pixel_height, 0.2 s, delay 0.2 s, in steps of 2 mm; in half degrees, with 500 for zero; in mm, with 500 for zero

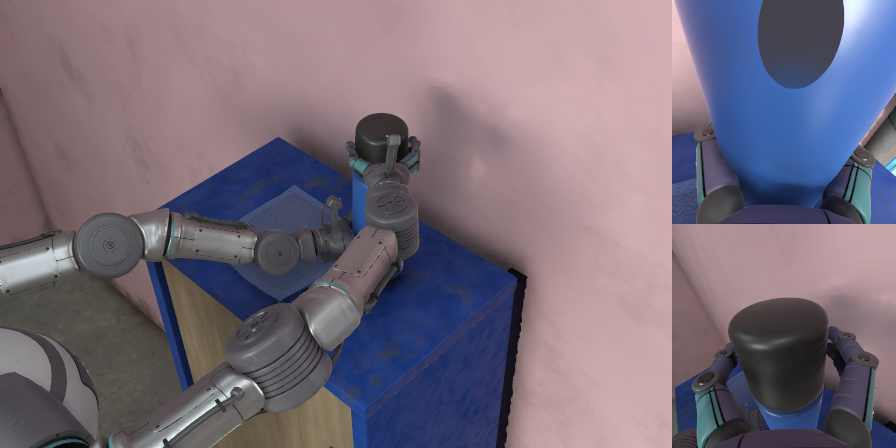R 25 674 905, -2 8 100, 100 7 2, 70, tips 0 -43 96, 8 38 97, -8 39 97. L 28 825 918, 93 10 36, 36 0 -93, 62, tips 0 37 96, 8 -36 98, -8 -36 96. Camera 2088, -4 66 75, 100 6 0

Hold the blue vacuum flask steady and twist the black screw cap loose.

R382146707495519501507t500496500i500504501m500504501 L386226631499500500485t500460491i500533498m500539492
